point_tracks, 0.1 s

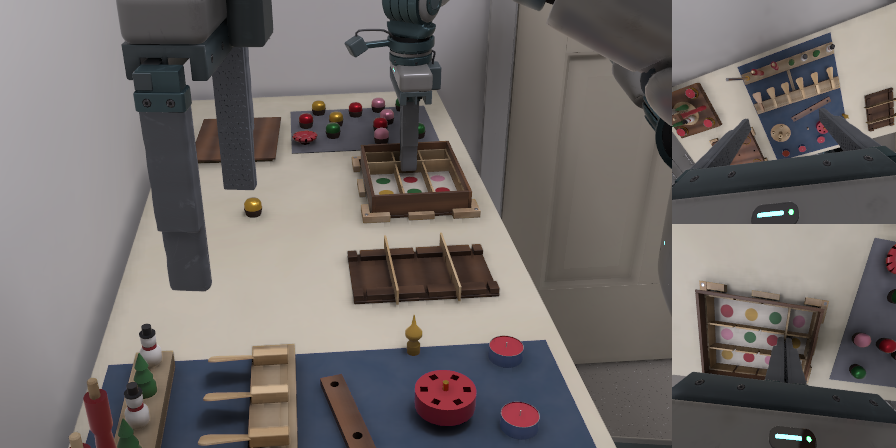R 115 -100 1300, 2 88 48, -6 -48 88, 2. L -81 -5 557, 3 88 48, 12 -48 87, 128. Base. Camera 563, -3 -88 -48
0: (408.8, 88.3, 1.243)
1: (408.2, 163.2, 1.291)
2: (406.4, 157.6, 1.310)
10: (196.9, 42.7, 0.500)
11: (239.5, 169.7, 0.622)
12: (186.3, 273.3, 0.493)
base: (0.000, 0.000, 0.000)

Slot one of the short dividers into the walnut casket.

0: (409.1, 92.5, 1.246)
1: (408.2, 166.8, 1.295)
2: (406.5, 161.6, 1.313)
10: (197.4, 42.1, 0.500)
11: (239.8, 169.2, 0.622)
12: (186.6, 272.6, 0.493)
